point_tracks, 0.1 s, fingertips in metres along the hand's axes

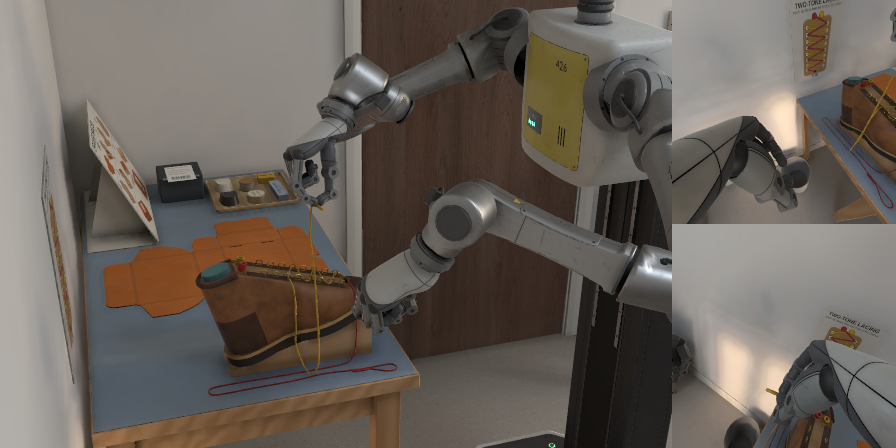R -33 -34 1453, 8 99 8, -89 11 -44, 0, tips 19 44 123, 20 57 124, 7 48 68, -11 46 61. L 79 144 1311, 8 66 75, 94 -29 16, 4, tips 17 -36 122, 19 -65 124, 7 -47 80, -11 -44 71. Base. Camera 935, -2 -91 -41
0: (309.5, 131.5, 1.443)
1: (320.7, 202.2, 1.458)
2: (310.0, 203.3, 1.449)
3 thumb: (0.019, 0.044, 0.123)
4 index: (0.020, 0.057, 0.124)
5 middle: (0.007, 0.048, 0.068)
6 ring: (-0.011, 0.046, 0.061)
10: (384.2, 268.4, 1.222)
11: (394.4, 315.0, 1.313)
12: (379.7, 319.9, 1.309)
13 thumb: (0.017, -0.036, 0.122)
14 index: (0.019, -0.065, 0.124)
15 middle: (0.007, -0.047, 0.080)
16 ring: (-0.011, -0.044, 0.071)
base: (0.000, 0.000, 0.000)

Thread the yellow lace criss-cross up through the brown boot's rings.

0: (296.7, 133.5, 1.456)
1: (300.1, 204.5, 1.467)
2: (289.0, 204.3, 1.459)
3 thumb: (0.019, 0.052, 0.119)
4 index: (0.021, 0.050, 0.120)
10: (384.2, 268.4, 1.222)
11: (394.6, 315.0, 1.313)
12: (379.6, 319.9, 1.309)
15 middle: (0.007, -0.047, 0.081)
